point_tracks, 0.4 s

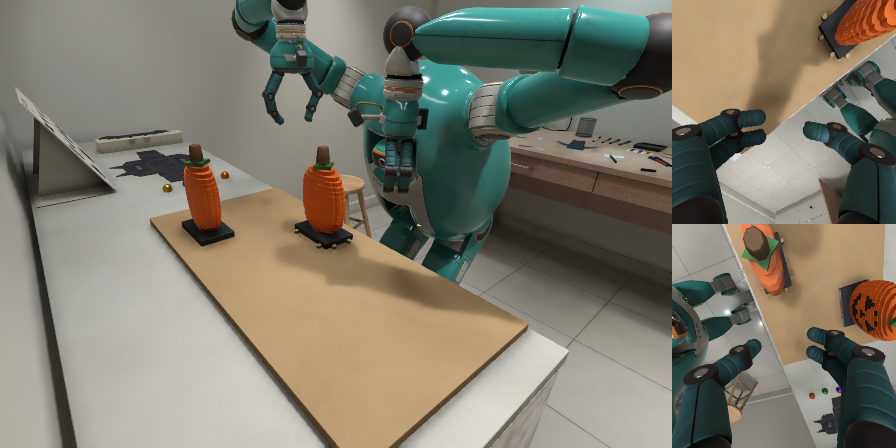R -92 -237 806, -2 90 44, -91 16 -37, 50, tips 0 -34 145, 12 33 146, -12 33 147. L 99 -63 637, -2 90 44, 10 -43 90, 36, tips 0 28 130, 12 -26 131, -12 -26 131. Base. Camera 1206, 1 -90 -44
0: (290.8, 54.2, 0.753)
1: (307.7, 113.7, 0.819)
2: (277.0, 115.5, 0.793)
3: (0.000, -0.034, 0.145)
4: (0.012, 0.033, 0.146)
5: (-0.012, 0.033, 0.147)
10: (399.5, 114.9, 0.585)
11: (392.0, 181.0, 0.662)
12: (393.3, 192.2, 0.611)
13: (0.000, 0.028, 0.130)
14: (0.012, -0.026, 0.131)
15: (-0.012, -0.026, 0.131)
base: (0.000, 0.000, 0.000)

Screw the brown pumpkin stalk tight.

done
